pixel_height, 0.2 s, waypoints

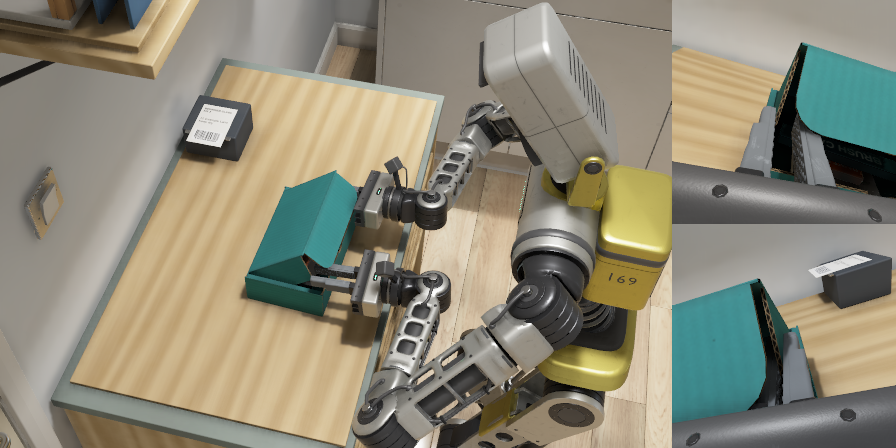R -16 1338 1174, -94 10 32, 33 5 94, 2. L -29 1335 967, -96 10 25, 25 -6 97, 16. Base. Camera 1452, 0 78 63, 100 0 0

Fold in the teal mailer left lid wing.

R327190112500500499499 L332284120499491500500 B500500500
